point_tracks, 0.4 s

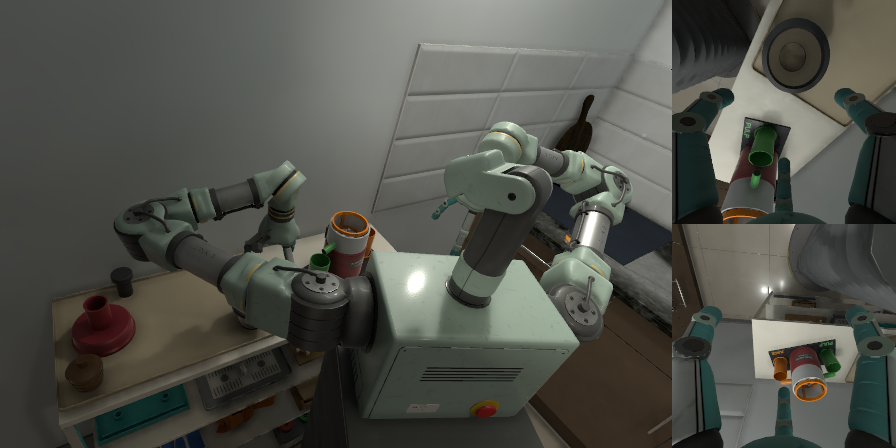R 302 24 930, -17 78 60, -98 -8 -18, 142, tips 0 -82 147, 71 41 147, -71 41 147. L -150 97 958, -17 78 60, -98 -9 -15, 123, tips 0 70 147, 60 -34 147, -60 -35 147. Base. Camera 1672, 17 -78 -60
0: (479.5, 191.7, 0.858)
1: (490.1, 235.4, 0.944)
2: (428.3, 230.4, 0.915)
3: (0.000, -0.082, 0.147)
4: (0.071, 0.041, 0.147)
5: (-0.071, 0.041, 0.147)
10: (278.8, 224.5, 0.885)
11: (245.8, 259.6, 0.947)
12: (303.5, 264.1, 0.969)
13: (0.000, 0.070, 0.147)
14: (0.060, -0.034, 0.147)
15: (-0.060, -0.035, 0.147)
base: (0.000, 0.000, 0.000)

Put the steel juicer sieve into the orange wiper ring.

0: (479.3, 191.7, 0.857)
1: (490.0, 235.4, 0.944)
2: (428.2, 230.4, 0.915)
10: (255.2, 253.0, 0.878)
11: (223.3, 286.6, 0.939)
12: (282.1, 290.6, 0.961)
14: (0.060, -0.035, 0.147)
